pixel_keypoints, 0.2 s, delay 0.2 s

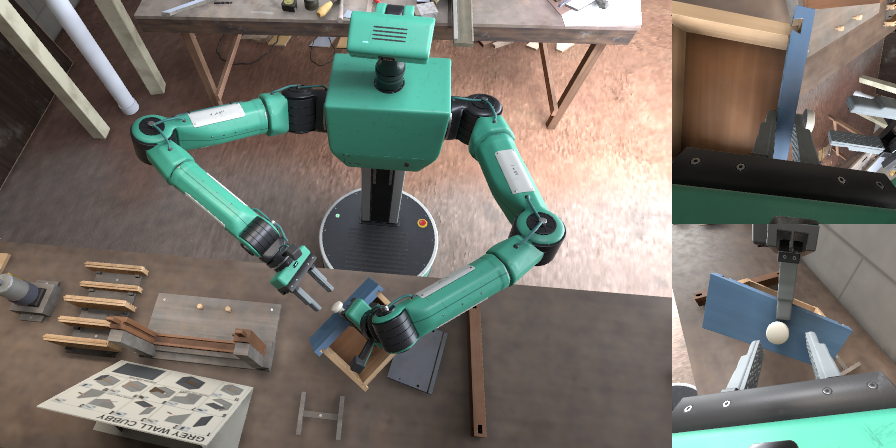R -34 175 994, 68 70 23, -47 65 -59, 50. L 31 227 992, -40 11 91, -68 -70 -21, 18. Base. Camera 1269, -5 -47 -88

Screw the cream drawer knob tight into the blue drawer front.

R420534476465569477450603476 L521617587502616582505626574 B500500500
